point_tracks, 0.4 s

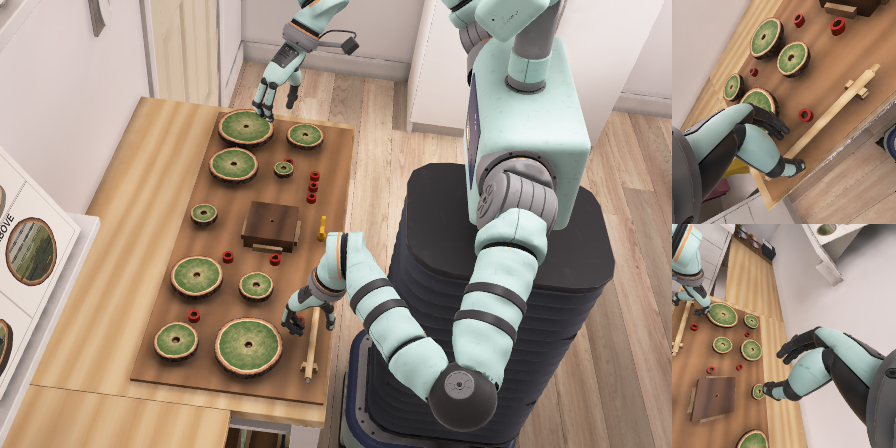R -101 -202 1224, -10 69 72, -70 46 -54, 38, tips 13 14 104, 20 64 106, 5 65 105. L -38 182 1240, 22 74 63, 97 -10 -22, 40, tips 13 -13 104, 18 -66 105, 4 -66 105. Base. Camera 1083, 10 -69 -72
0: (281.0, 48.9, 1.138)
1: (289.8, 102.0, 1.240)
2: (265.4, 114.3, 1.208)
3: (0.013, 0.014, 0.104)
4: (0.020, 0.064, 0.106)
5: (0.005, 0.065, 0.105)
10: (296.4, 278.8, 1.164)
11: (329.8, 324.3, 1.233)
12: (297.4, 326.4, 1.247)
13: (0.013, -0.013, 0.104)
14: (0.018, -0.066, 0.105)
15: (0.004, -0.066, 0.105)
base: (0.000, 0.000, 0.000)

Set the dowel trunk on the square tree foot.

0: (281.1, 48.8, 1.138)
1: (290.0, 101.8, 1.240)
2: (265.4, 114.2, 1.209)
10: (295.7, 281.3, 1.171)
11: (326.6, 326.5, 1.241)
12: (298.9, 328.4, 1.253)
13: (0.013, -0.018, 0.104)
14: (0.018, -0.061, 0.105)
15: (0.004, -0.062, 0.105)
